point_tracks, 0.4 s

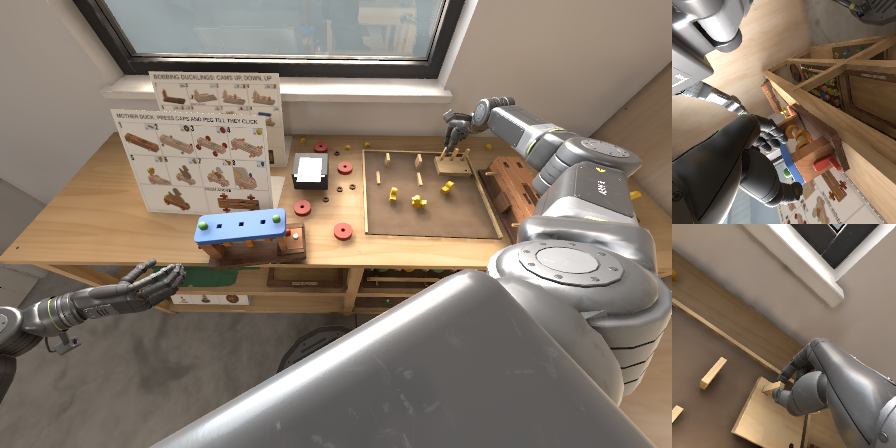R 403 -277 813, -1 55 84, 3 -84 55, 0, tips 15 35 124, 16 55 126, 6 43 69, -10 40 61, -21 40 56. L -391 104 512, 25 -59 76, -95 -31 7, 59, tips 15 -10 124, 22 -84 125, 4 -84 125, -12 -85 122, -27 -86 109. Base. Head -27 55. Camera 602, 1 -55 -83
0: (462.0, 115.2, 0.713)
1: (446.8, 148.4, 0.808)
2: (445.4, 144.8, 0.819)
3: (0.015, 0.035, 0.124)
4: (0.016, 0.055, 0.126)
5: (0.006, 0.043, 0.069)
6: (-0.010, 0.040, 0.061)
7: (-0.021, 0.040, 0.056)
10: (110.5, 316.6, 0.421)
11: (148.6, 263.1, 0.515)
12: (179.5, 274.3, 0.509)
13: (0.015, -0.010, 0.124)
14: (0.022, -0.084, 0.125)
15: (0.004, -0.084, 0.125)
16: (-0.012, -0.085, 0.122)
17: (-0.027, -0.086, 0.109)
base: (0.000, 0.000, 0.000)
head: (-0.475, 0.968)

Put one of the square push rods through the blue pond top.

0: (458.0, 104.4, 0.662)
1: (442.3, 141.4, 0.756)
2: (440.9, 137.7, 0.767)
3: (0.016, 0.047, 0.121)
4: (0.018, 0.044, 0.122)
5: (0.006, 0.043, 0.065)
6: (-0.010, 0.040, 0.058)
7: (-0.021, 0.040, 0.053)
10: (110.4, 316.7, 0.420)
11: (148.5, 263.1, 0.515)
12: (179.4, 274.4, 0.509)
13: (0.015, -0.010, 0.125)
14: (0.021, -0.084, 0.125)
head: (-0.476, 0.967)
